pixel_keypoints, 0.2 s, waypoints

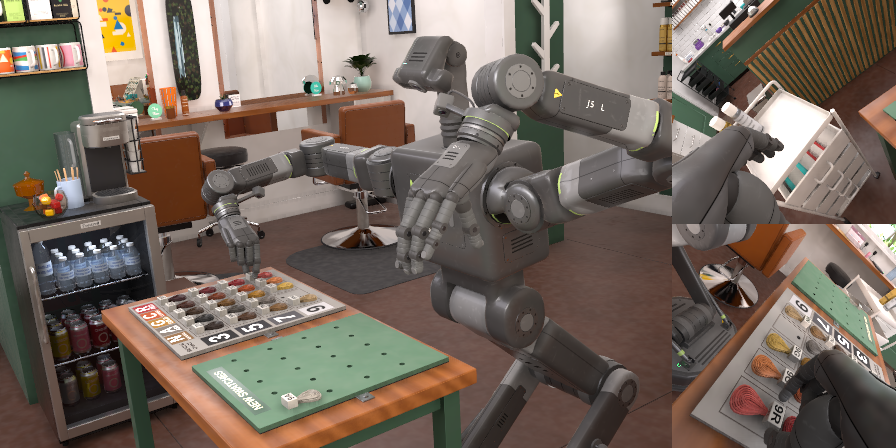R -206 113 1773, 9 97 24, 52 16 -84, 19, tips 15 23 124, 15 69 126, 6 44 64, -10 42 57, -22 41 52. L 133 33 930, 8 96 26, 84 -20 50, 96, tips 15 12 123, 21 -106 124, 4 -106 125, -13 -107 122, -28 -104 102. Base. Camera 1430, -8 -96 -26

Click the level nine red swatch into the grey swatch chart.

R407491496411561495419566492t500499500i500503500m500500506r500498505l501499504 L599398500637523500567553500
